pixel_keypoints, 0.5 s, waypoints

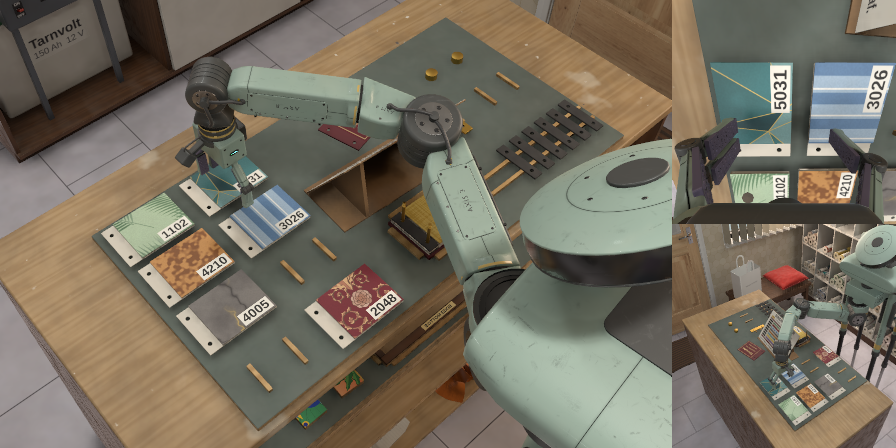R -200 -74 1483, 2 61 79, 66 59 -47, 108. Base. Camera 1198, -1 -60 -80

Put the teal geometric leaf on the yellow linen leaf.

R369367518358403517398460519
